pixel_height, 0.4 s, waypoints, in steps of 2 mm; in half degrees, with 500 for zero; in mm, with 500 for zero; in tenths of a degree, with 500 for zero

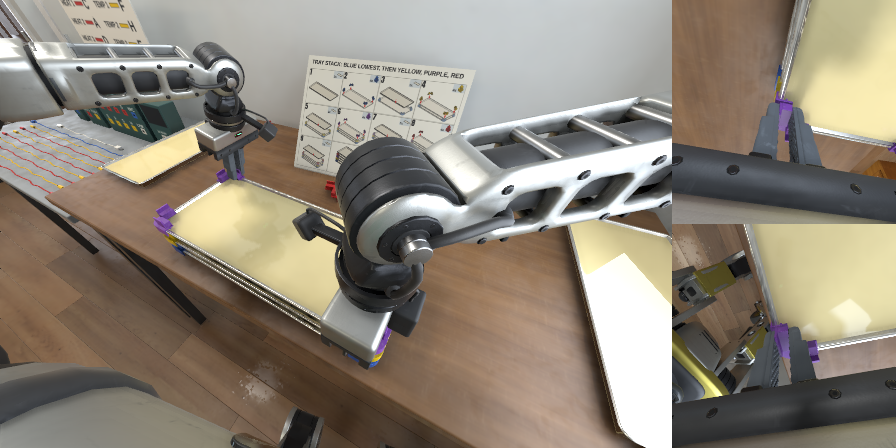R 34 302 110, 0 100 -1, 49 0 87, 12. L -228 300 462, -20 97 12, -49 1 -87, 12. Base. Camera 1282, 0 71 70, 100 0 0

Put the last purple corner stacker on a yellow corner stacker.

R362331489501500500512 L235171490499500499512 B500500500
